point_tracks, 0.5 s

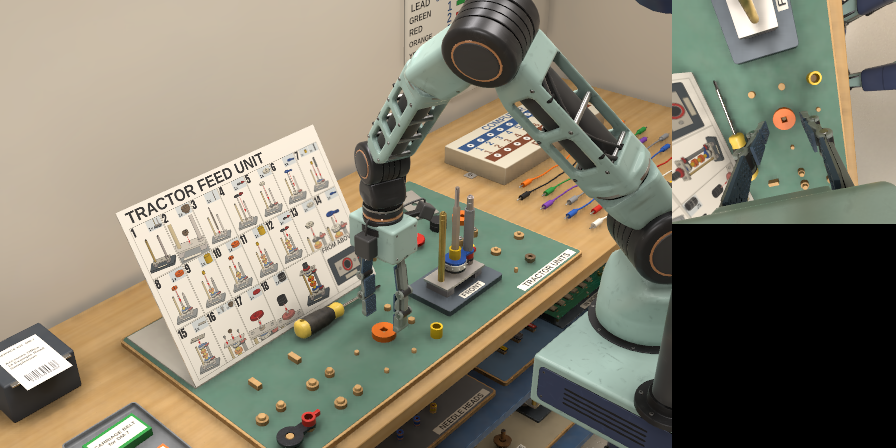R 80 144 1470, 4 86 51, 71 33 -62, 56. Base. Camera 1748, -4 -86 -52
0: (382.5, 248.5, 1.409)
1: (366.6, 300.6, 1.494)
2: (400.8, 318.6, 1.447)
base: (0.000, 0.000, 0.000)

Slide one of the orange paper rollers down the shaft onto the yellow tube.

0: (382.0, 262.2, 1.421)
1: (366.1, 313.2, 1.506)
2: (400.0, 331.4, 1.459)
